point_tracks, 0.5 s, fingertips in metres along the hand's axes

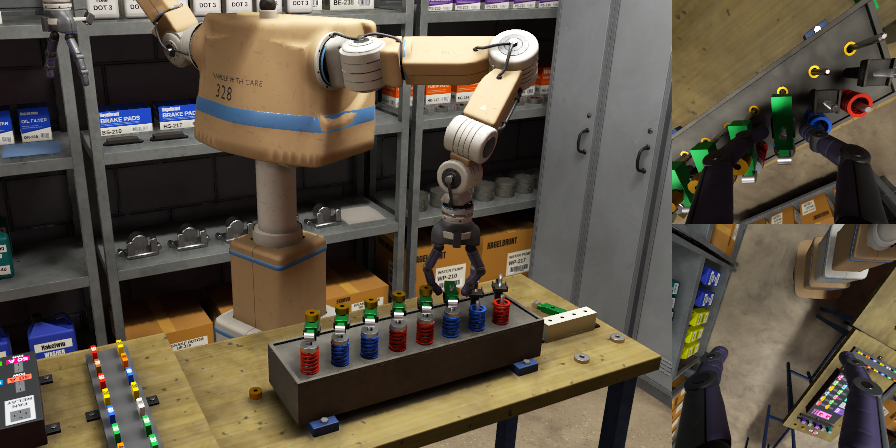R -617 -339 1588, 0 93 36, 77 23 -59, 126, tips 0 -74 146, 0 74 147. L 229 128 1366, 0 93 36, 100 4 -8, 35, tips 0 26 146, 0 -26 146. Base. Camera 1582, 0 -93 -35
0: (58.8, 21.1, 1.545)
1: (49.2, 72.3, 1.631)
2: (84.0, 78.7, 1.545)
3 thumb: (0.000, -0.074, 0.146)
4 index: (0.000, 0.074, 0.147)
10: (454.9, 231.2, 1.323)
11: (465.0, 288.3, 1.363)
12: (436.9, 287.1, 1.368)
13 thumb: (0.000, 0.026, 0.146)
14 index: (0.000, -0.026, 0.146)
base: (0.000, 0.000, 0.000)

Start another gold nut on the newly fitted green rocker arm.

0: (58.8, 21.1, 1.545)
1: (49.3, 72.3, 1.631)
2: (84.1, 78.7, 1.545)
10: (455.7, 217.8, 1.314)
11: (465.8, 275.7, 1.355)
12: (437.6, 274.6, 1.359)
14 index: (0.000, -0.025, 0.146)
